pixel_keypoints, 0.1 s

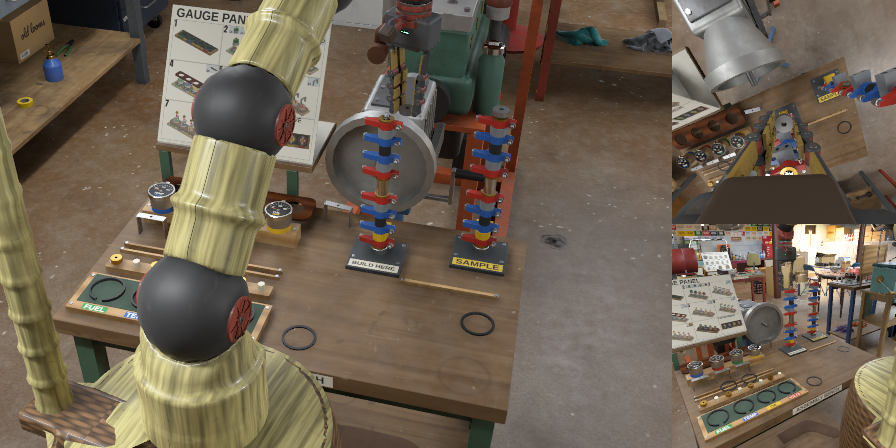R 135 -230 1542, -1 81 59, 82 35 -46, 27. Camera 1806, 2 -81 -59

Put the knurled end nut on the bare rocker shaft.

R565207467551296465570302471
